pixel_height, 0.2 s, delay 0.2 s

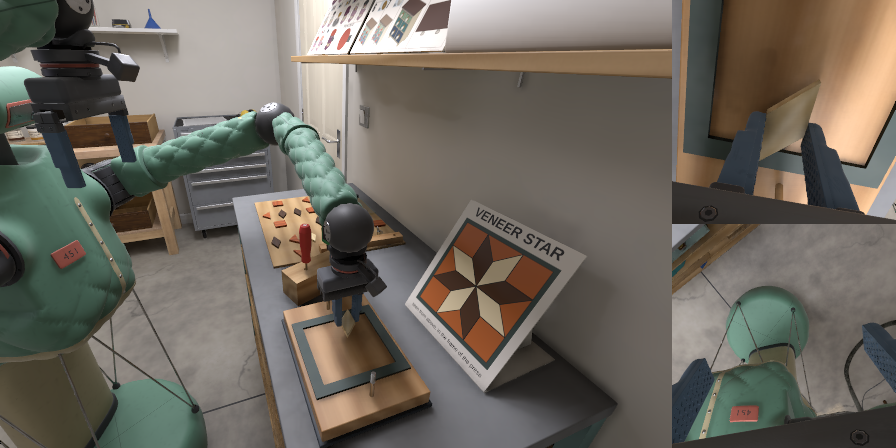R -345 143 469, 0 100 0, -2 0 -100, 110. L 23 477 512, 0 100 0, -94 0 -35, 28. Camera 553, 0 45 89, 100 0 0

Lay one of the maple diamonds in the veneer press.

R103164410500500500500 L346315075500500500473
